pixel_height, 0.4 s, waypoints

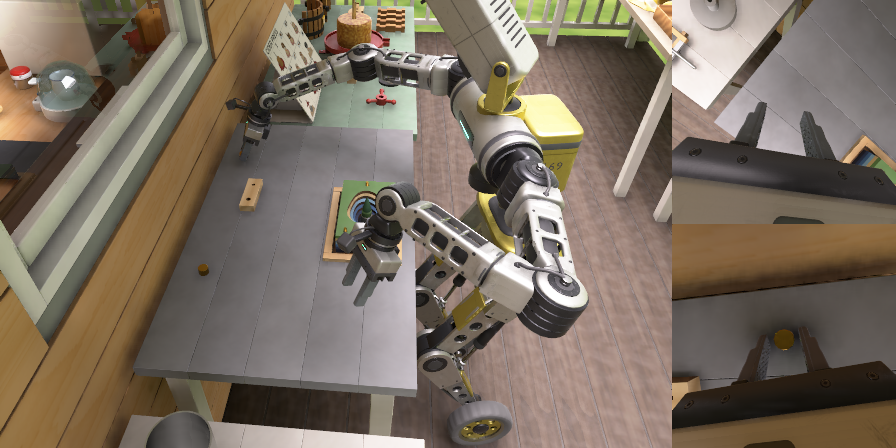R -292 939 1362, -42 91 -1, -3 -1 100, 38. L 24 787 680, -35 93 -14, -38 0 92, 45. Base. Camera 956, -1 67 74, 100 2 0

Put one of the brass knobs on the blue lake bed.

R243149028500500500462 L354289170 B500500500
